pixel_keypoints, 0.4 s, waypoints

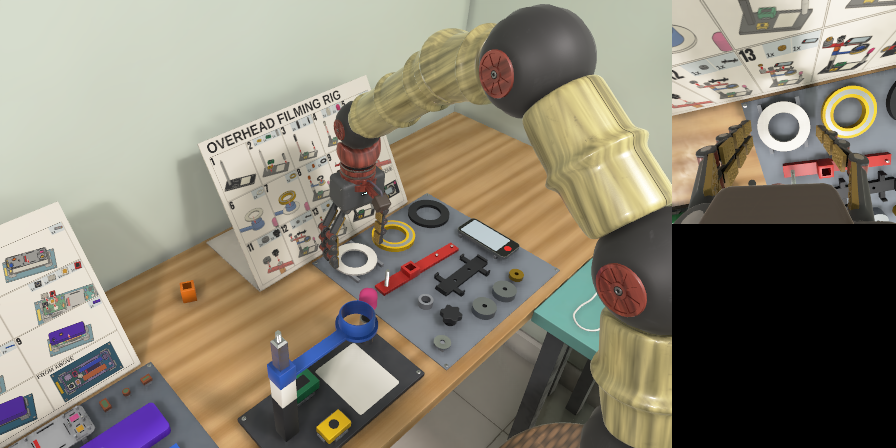R 38 46 1122, -1 77 64, 85 -34 41, 100. Base. Camera 795, 0 -77 -64

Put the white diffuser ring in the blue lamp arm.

R520474512 B499500500
